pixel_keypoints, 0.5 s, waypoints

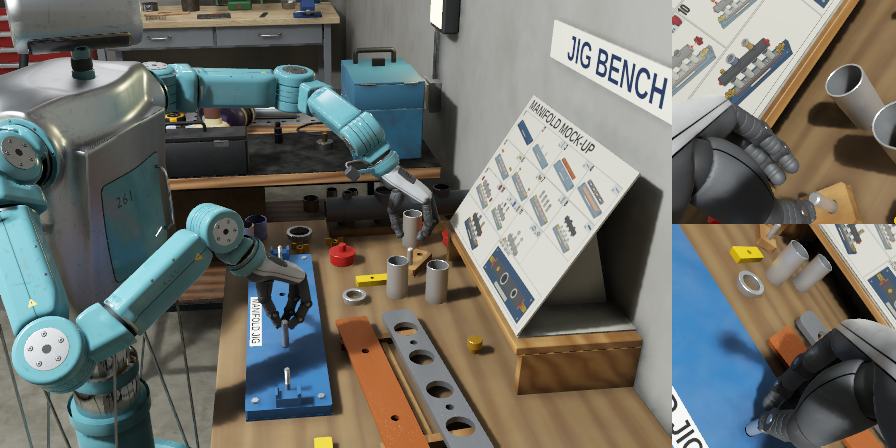R -88 159 1178, 2 92 40, 90 -19 39, 2, tips 16 38 125, 21 52 124, 4 56 126. L 151 18 1422, 1 91 42, -97 -10 23, 26, tips 15 -26 124, 21 -67 125, 4 -67 125. Base. Camera 713, -1 -90 -43

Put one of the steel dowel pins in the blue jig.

R443551503443648504452645503t497506498i500500500m501495497 L575429500t499500500i500500500m500500501 B500500500
